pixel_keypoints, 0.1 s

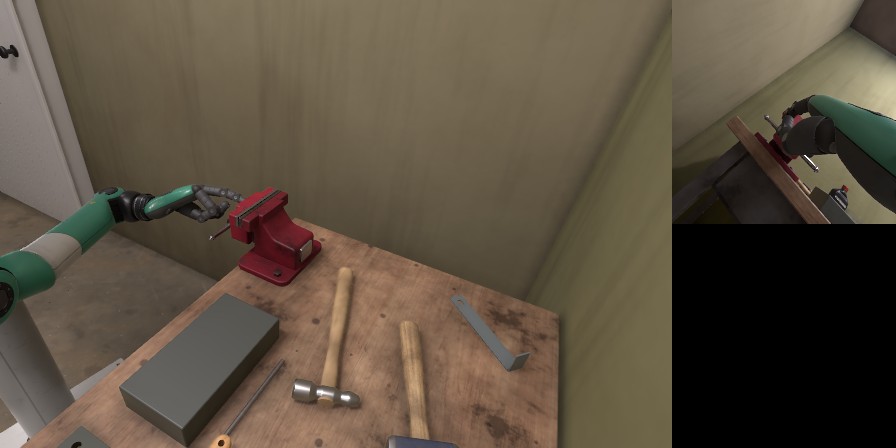R -273 6 906, 77 63 5, 62 -74 -28, 0, tips 45 96 117, 40 136 150, 7 50 80. Camera 1454, 8 -83 -55

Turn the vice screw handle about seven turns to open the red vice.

R350460500388512500392503500t500500500i500500500
